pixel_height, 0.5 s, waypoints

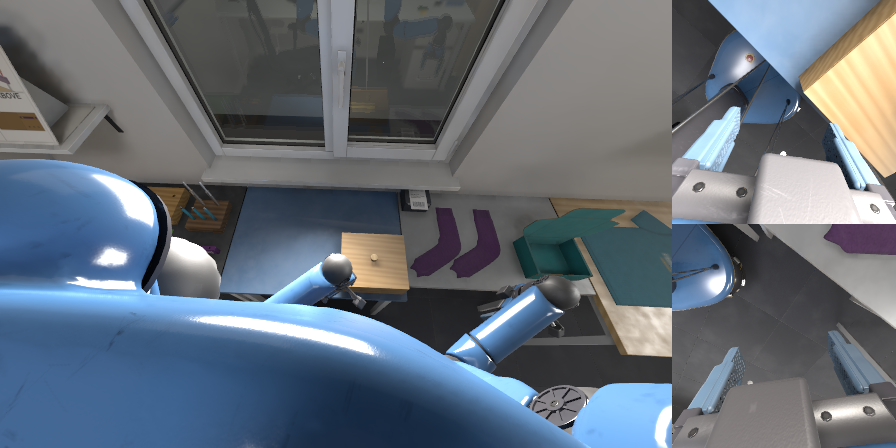R 509 753 110, 0 100 0, 75 0 66, 94. L 4 760 166, 0 100 0, 84 0 54, 94. Base. Camera 931, 0 88 48, 100 0 0

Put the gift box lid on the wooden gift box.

R495306177500500500500 L335290169499503501501 B500500500
